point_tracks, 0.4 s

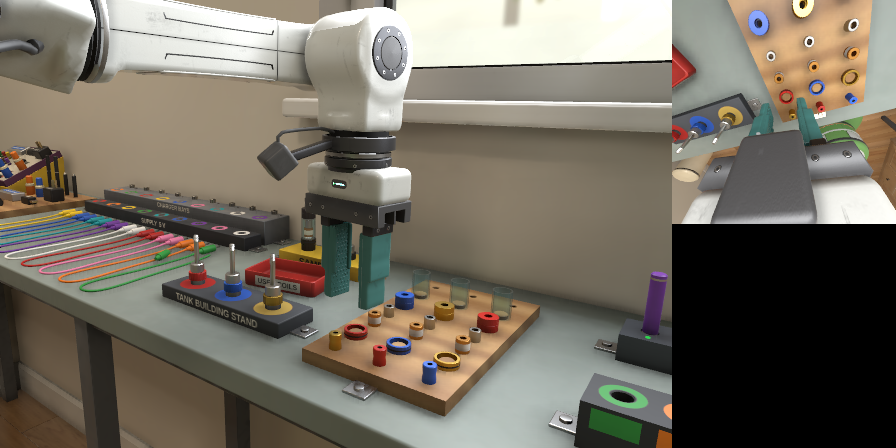R 18 64 526, -2 97 22, 71 17 -68, 36. Base. Camera 246, 2 -97 -23
0: (356.8, 167.6, 0.500)
1: (333.0, 280.3, 0.545)
2: (374.2, 294.7, 0.507)
base: (0.000, 0.000, 0.000)

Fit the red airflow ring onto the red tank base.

0: (358.9, 191.8, 0.503)
1: (332.8, 303.0, 0.545)
2: (378.8, 316.6, 0.513)
